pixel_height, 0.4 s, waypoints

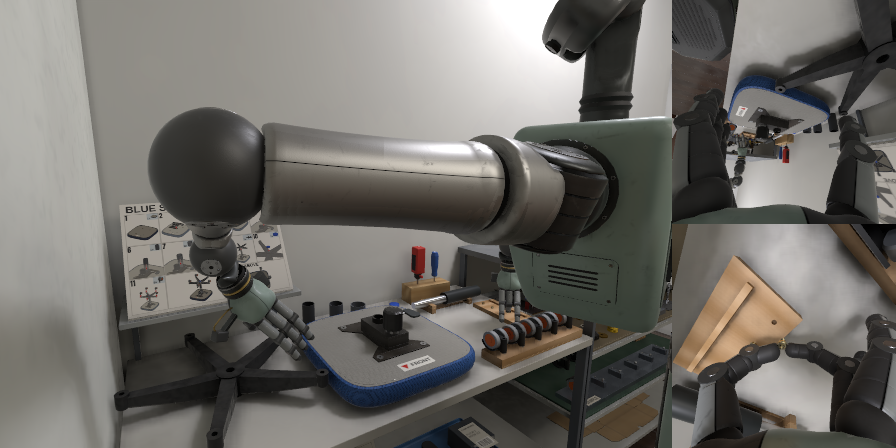R 591 521 1195, 0 100 0, -36 0 -93, 5, tips 0 -14 129, 23 91 137, 0 9 130, -23 91 138. L -131 345 692, 33 84 43, -80 0 60, 126, tips 0 76 145, 23 -74 147, 0 -74 147, -23 -74 147. Base. Camera 568, 0 17 99, 100 2 0

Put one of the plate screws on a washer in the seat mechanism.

R472293123500483500497t500501499m500497499r500503497 L273333223500500500500 B500500500
